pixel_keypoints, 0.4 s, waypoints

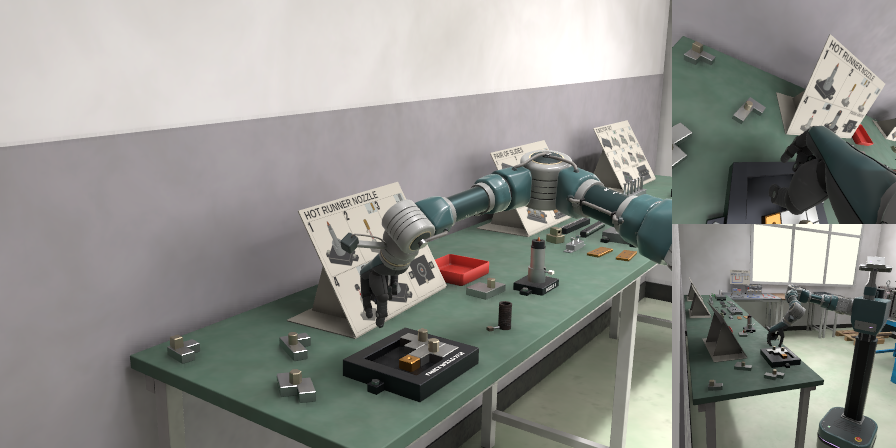R 73 174 1394, -1 98 21, -34 -20 92, 20, tips 15 22 124, 15 71 125, 6 43 74, -10 40 66, -21 40 59. Base. Camera 610, -1 -97 -23

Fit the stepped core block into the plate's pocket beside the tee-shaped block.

R497555468507653471489644468t500500500i499499500m500500500r500500499l500499501 B500500500
